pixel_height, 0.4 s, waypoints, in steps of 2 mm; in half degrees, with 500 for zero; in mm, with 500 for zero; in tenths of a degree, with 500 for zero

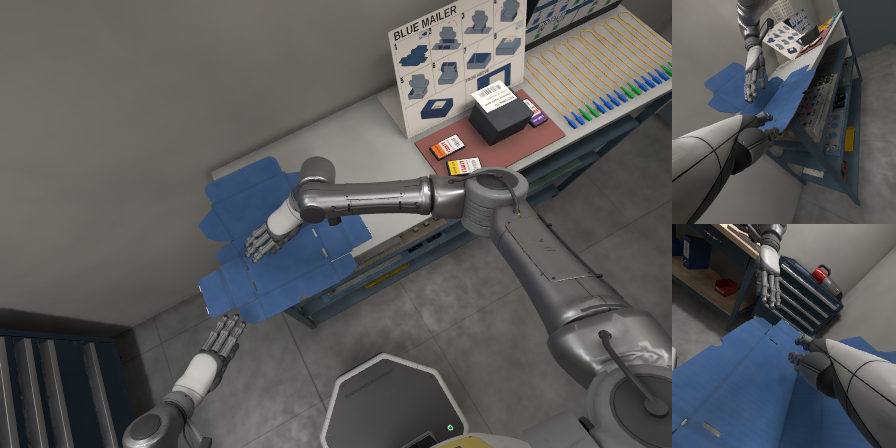R -173 855 292, 0 100 0, -89 0 -46, 39, tips 30 104 101, 29 154 104, 5 166 110, -19 157 105. L -324 888 -13, 4 99 12, -30 12 -95, 40, tips 30 -105 101, 29 -155 104, 5 -166 110, -19 -157 105. Base. Camera 1786, -6 93 36, 100 7 0

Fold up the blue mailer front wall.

R291239466500501500556t480395535i496465528m502456524r506473520 L226365449500500500501t500500500m500500500r500498499 B500500500
